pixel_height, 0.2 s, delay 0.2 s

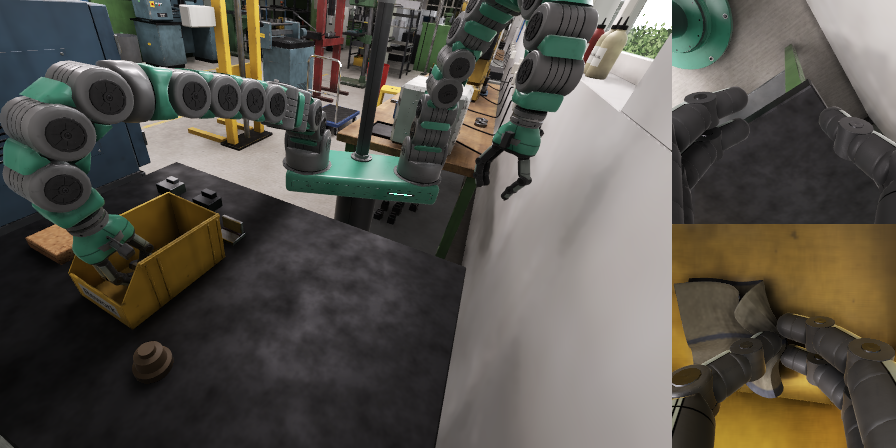R -353 484 430, 17 97 18, -44 24 -87, 0, tips 0 -10 146, 12 4 146, -12 4 146. L 404 311 616, 0 100 0, 46 0 -89, 46, tips 0 32 146, 12 -31 147, -12 -31 147. Camera 512, 6 59 80, 99 -10 0

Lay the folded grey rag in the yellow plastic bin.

R139273028500500500503t500497499i500508500m500508500 L494185201500500500501t500500500i500500500m500500500
